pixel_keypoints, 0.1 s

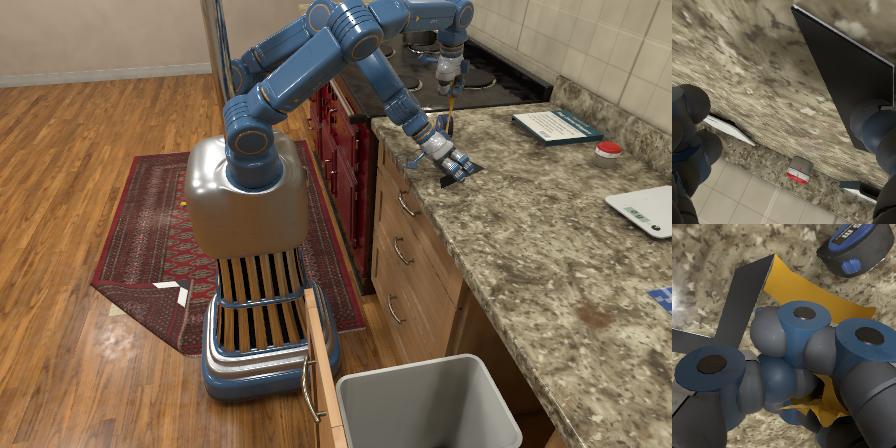R 318 -370 1233, 12 69 72, 53 -65 54, 0, tips 0 5 99, 20 -5 102, -21 -3 104. L 312 -142 1152, 67 70 24, -17 -17 97, 74, tips 0 48 116, 15 -48 118, -15 -49 118. Camera 1548, -1 -79 -61

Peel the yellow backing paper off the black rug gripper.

R613235501609300500612295500t500503496i494498498m506494494 L588374509607424514625427502t500516498i500499500m500500500
